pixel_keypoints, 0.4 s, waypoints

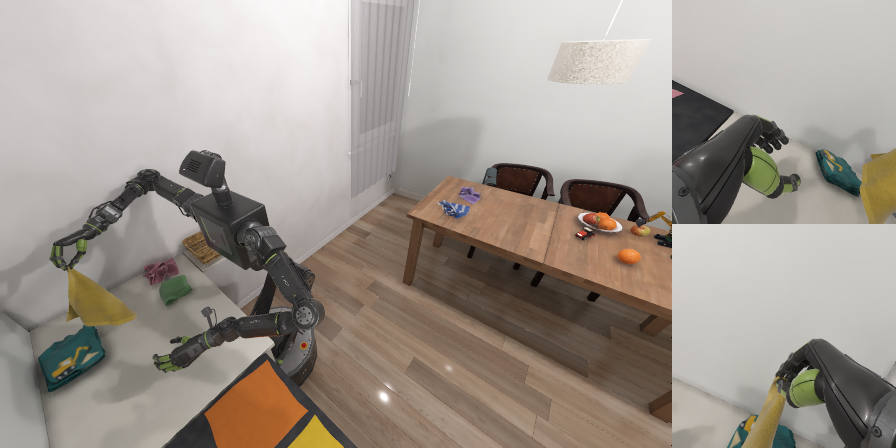R -934 148 885, 2 100 -8, -54 -6 -84, 0, tips 16 46 121, 20 58 126, 4 56 124, -13 52 121, -27 54 109. L -581 428 863, -91 14 39, 29 -46 84, 48, tips 15 -15 125, 21 -79 125, 4 -78 126, -13 -79 122, -28 -81 110. Base. Camera 1774, -4 -81 -58

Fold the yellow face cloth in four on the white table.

R238519444238573439229574438t502512495i499488496m500496498r500500500l500501500 L353686526332668507320690520t500500500i500500500m500499500r500500500l500500500 B500500500
